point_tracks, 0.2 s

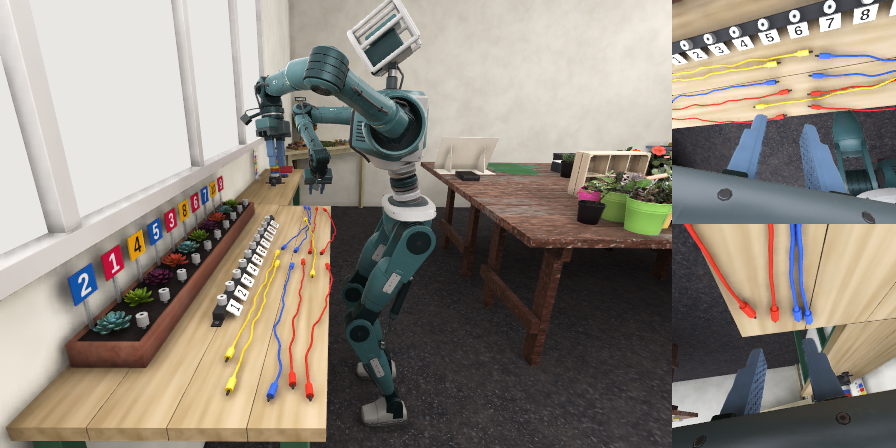R -84 -140 1502, -13 53 84, -98 5 -18, 35. L -172 -180 1040, 8 99 14, 43 -16 89, 33. Base. Camera 466, 1 -94 -33
0: (317.4, 171.5, 1.402)
1: (321.5, 189.8, 1.507)
2: (308.5, 190.2, 1.497)
10: (271.9, 119.3, 1.024)
11: (281.3, 161.4, 1.064)
12: (270.9, 161.5, 1.017)
base: (0.000, 0.000, 0.000)

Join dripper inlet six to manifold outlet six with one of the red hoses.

0: (317.3, 173.2, 1.401)
1: (320.3, 191.4, 1.505)
2: (310.6, 191.7, 1.499)
10: (277.2, 130.1, 1.048)
11: (286.0, 171.0, 1.073)
12: (276.6, 170.9, 1.040)
